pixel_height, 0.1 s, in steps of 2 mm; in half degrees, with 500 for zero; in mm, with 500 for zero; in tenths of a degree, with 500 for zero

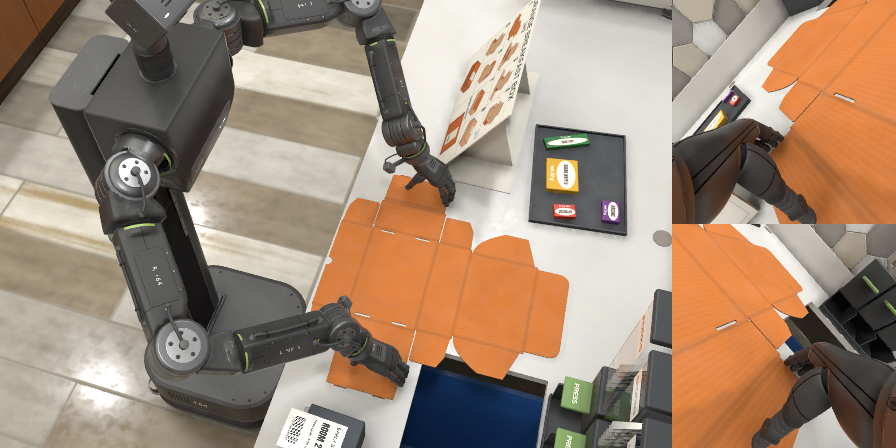R 40 1415 611, -10 99 2, 98 11 -15, 81, tips 13 -10 103, 18 89 104, 3 90 105, -11 90 102, -24 88 86. L 171 1416 1048, -9 100 4, -91 -10 41, 81, tips 13 10 103, 18 -89 104, 3 -90 105, -11 -90 102, -24 -88 86. Base. Camera 2323, -3 83 56, 100 3 0

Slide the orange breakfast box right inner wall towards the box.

R368361454500501501500t500500500i500500500m500500500r500500500 L420191453500502501500i500500500m500501500 B500500500
